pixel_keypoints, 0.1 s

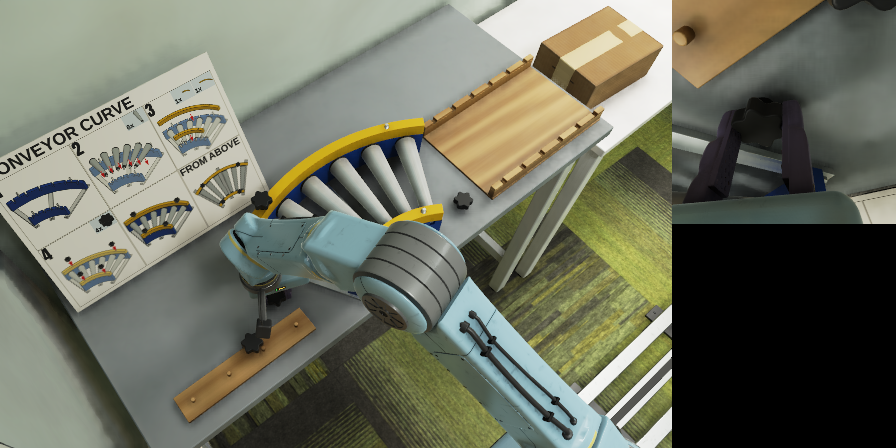R -123 132 1062, 0 52 86, -95 27 -16, 31. Base. Camera 993, 0 -52 -86

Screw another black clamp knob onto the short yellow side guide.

R422559492435604490424608495 B500500500
